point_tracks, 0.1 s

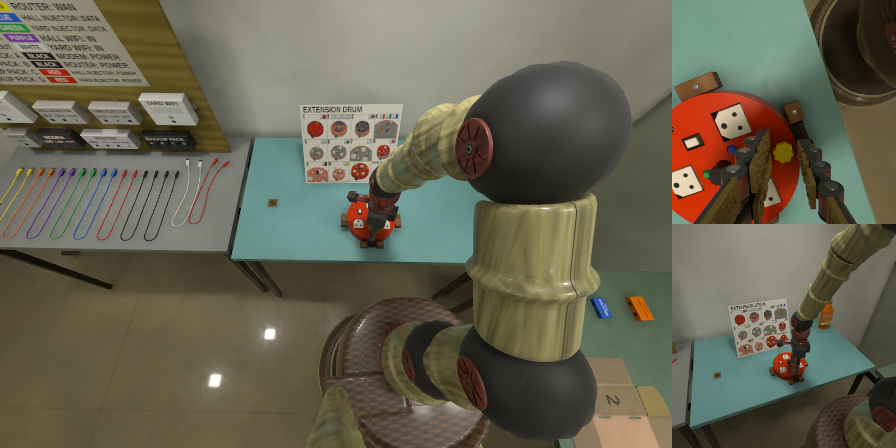R 120 26 881, 0 45 89, -33 84 -43, 27. Base. Camera 856, 0 -45 -89
0: (377.5, 213.1, 0.774)
1: (374.4, 225.0, 0.891)
2: (370.4, 237.7, 0.870)
base: (0.000, 0.000, 0.000)

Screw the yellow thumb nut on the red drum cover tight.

0: (377.6, 213.1, 0.774)
1: (370.7, 224.8, 0.891)
2: (374.3, 238.0, 0.870)
